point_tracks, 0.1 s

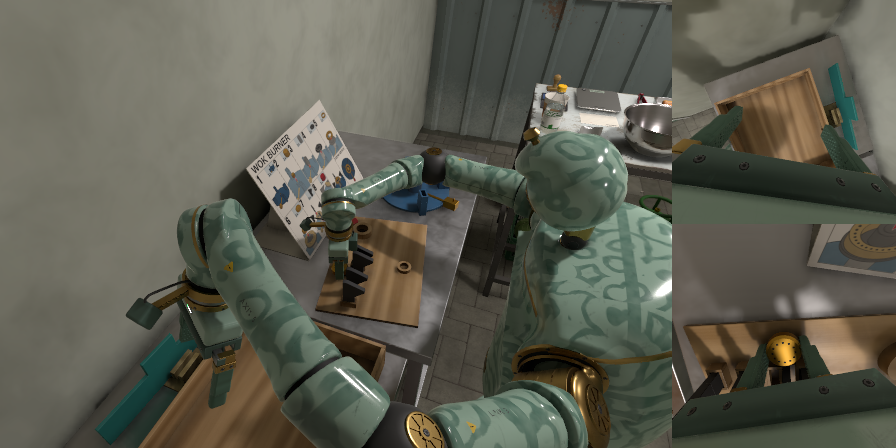R 11 116 1080, 3 76 65, 5 -65 76, 43. L -185 192 565, -24 85 46, -56 -51 65, 110. Base. Camera 815, -3 -76 -65
0: (338.0, 233.0, 1.003)
1: (338.4, 275.8, 1.057)
2: (339.5, 258.4, 1.104)
10: (209.1, 295.1, 0.509)
11: (185.4, 330.1, 0.607)
12: (217.9, 399.7, 0.522)
base: (0.000, 0.000, 0.000)

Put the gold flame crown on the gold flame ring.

0: (338.1, 231.8, 1.001)
1: (338.6, 273.3, 1.059)
2: (339.5, 258.7, 1.099)
10: (209.2, 294.9, 0.509)
11: (185.4, 330.0, 0.607)
12: (218.0, 399.6, 0.522)
